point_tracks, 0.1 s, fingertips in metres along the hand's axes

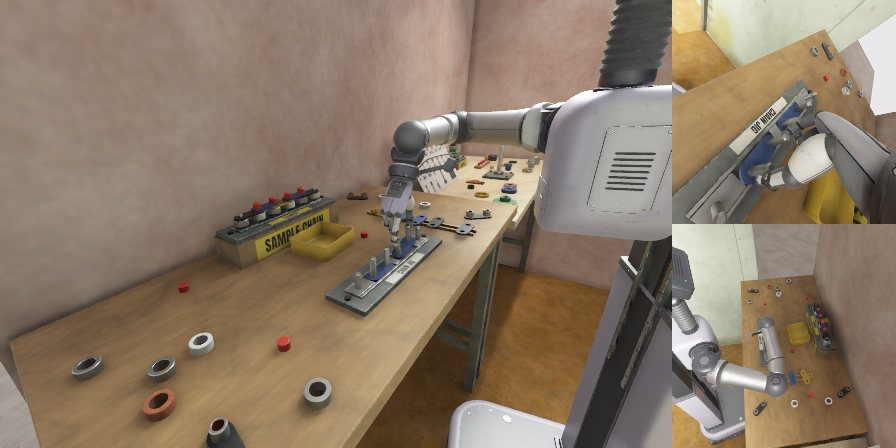R 145 20 659, 21 82 54, -58 55 -60, 39, tips 12 4 104, 12 73 105, 5 38 53, -8 36 48. Base. Camera 340, -6 -93 -38
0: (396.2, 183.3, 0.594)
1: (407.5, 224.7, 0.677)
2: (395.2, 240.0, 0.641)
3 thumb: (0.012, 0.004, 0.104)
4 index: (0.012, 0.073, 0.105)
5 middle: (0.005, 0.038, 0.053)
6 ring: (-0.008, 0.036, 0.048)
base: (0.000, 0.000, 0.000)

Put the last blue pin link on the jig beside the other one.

0: (396.5, 183.9, 0.594)
1: (405.2, 228.4, 0.671)
2: (395.9, 239.3, 0.644)
3 thumb: (0.012, 0.017, 0.104)
4 index: (0.014, 0.060, 0.105)
6 ring: (-0.008, 0.036, 0.047)
